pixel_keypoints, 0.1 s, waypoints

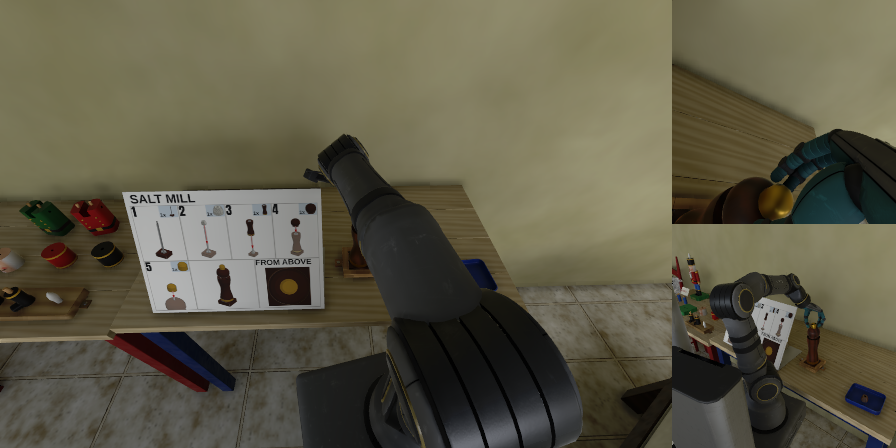R 63 -33 611, 0 69 72, 58 -59 56, 33, tips 12 17 104, 20 62 106, 5 62 105. Base. Camera 1445, 0 -67 -74

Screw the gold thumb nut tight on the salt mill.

R532407494533486495522463500t500500500i500501500m500501500 B500499500
